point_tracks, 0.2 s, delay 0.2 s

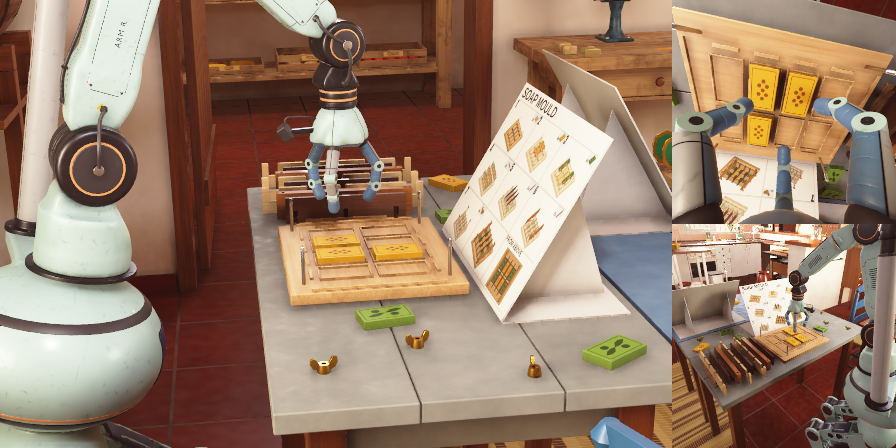R 8 -46 1752, 3 95 30, 23 -30 93, 76, tips 0 -47 147, 40 23 146, -40 23 146. Base. Camera 622, -3 -95 -31
0: (337.9, 123.2, 1.716)
1: (332.9, 203.5, 1.708)
2: (346.3, 187.3, 1.797)
3: (0.000, -0.047, 0.147)
4: (0.040, 0.023, 0.146)
5: (-0.040, 0.023, 0.146)
base: (0.000, 0.000, 0.000)

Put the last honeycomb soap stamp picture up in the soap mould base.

0: (344.1, 113.1, 1.766)
1: (329.4, 190.2, 1.766)
2: (361.5, 175.9, 1.842)
3: (0.000, -0.047, 0.146)
